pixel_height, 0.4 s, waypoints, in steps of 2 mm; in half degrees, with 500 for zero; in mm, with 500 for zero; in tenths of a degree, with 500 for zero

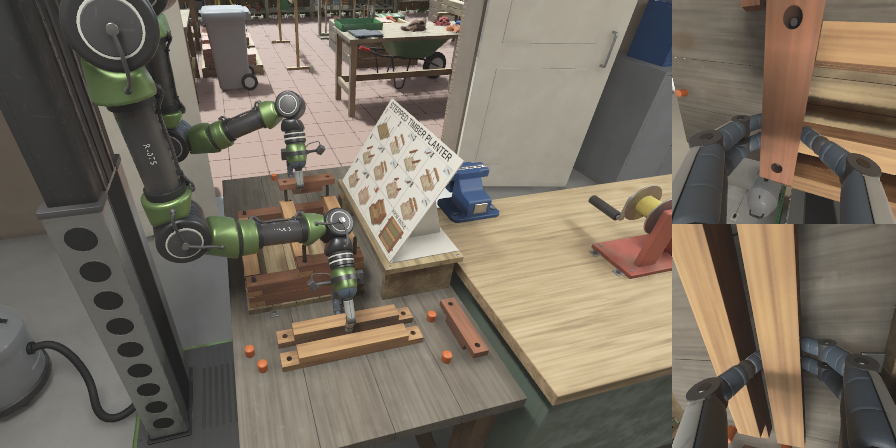R 30 777 671, 5 97 -22, -24 22 95, 34, tips 0 -26 145, 12 25 146, -12 25 146. L -114 626 1074, -5 97 22, 26 22 -94, 32, tips 0 24 144, 12 -25 146, -12 -25 146. Base. Camera 1626, 0 59 81, 100 -1 0

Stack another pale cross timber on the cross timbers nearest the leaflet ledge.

R345320425500500500484t500533484i500473489m500472489 L296187492500500500485t500469486i500528489m500527490
